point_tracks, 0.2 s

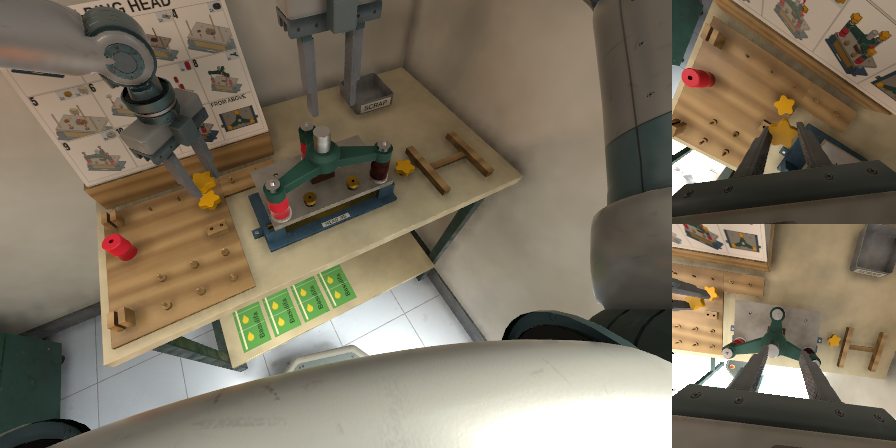R -8 -208 470, 0 52 85, 90 -37 23, 57. L -272 -87 572, 1 52 85, 40 -78 48, 47. Base. Camera 549, 0 -53 -85
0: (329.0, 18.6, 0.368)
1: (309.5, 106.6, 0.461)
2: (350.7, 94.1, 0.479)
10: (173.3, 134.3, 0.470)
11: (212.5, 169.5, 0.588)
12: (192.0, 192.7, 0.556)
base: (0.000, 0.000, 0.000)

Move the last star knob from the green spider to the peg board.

0: (314.8, 31.1, 0.364)
1: (297.6, 117.4, 0.457)
2: (339.6, 104.6, 0.475)
10: (148.4, 159.2, 0.484)
11: (190.6, 190.8, 0.600)
12: (170.4, 210.1, 0.573)
